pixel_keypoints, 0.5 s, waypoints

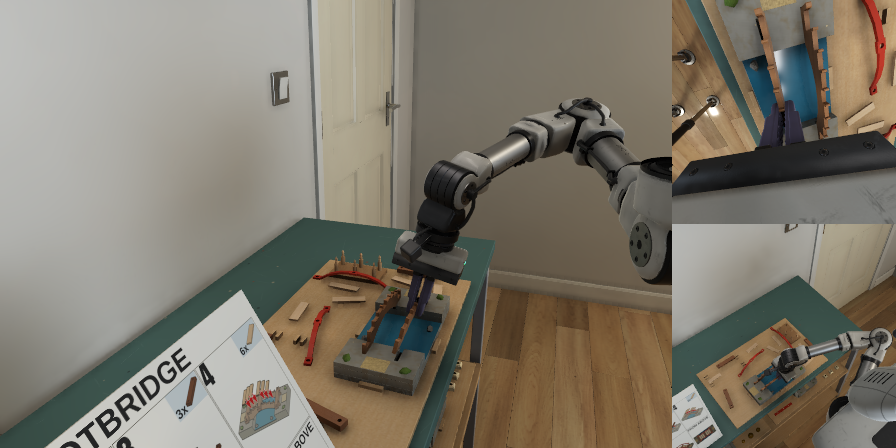R 138 142 886, -18 91 38, -90 -31 31, 5. Base. Camera 529, -3 -94 -35

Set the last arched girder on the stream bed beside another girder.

R597536504585631504574624502
